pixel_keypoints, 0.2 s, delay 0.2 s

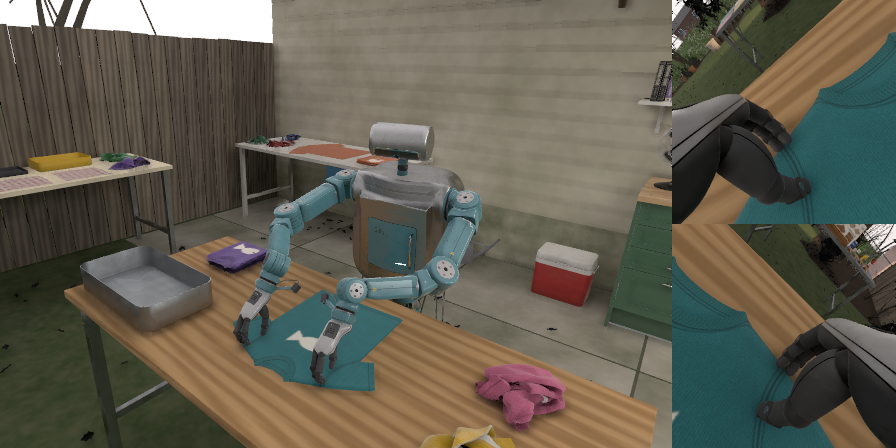R -240 330 1280, -2 94 34, -67 25 -70, 46, tips 15 16 124, 21 77 126, 4 78 125. L -28 386 1141, -2 94 34, 50 -29 82, 46, tips 15 -16 124, 21 -77 125, 4 -78 126. Base. Camera 1576, 2 -94 -34

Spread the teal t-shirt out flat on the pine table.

R416615502428660504408676499t500500500i500501500m500499500 L489662503494711500483729506t500500500i500500501m500501500 B500500500
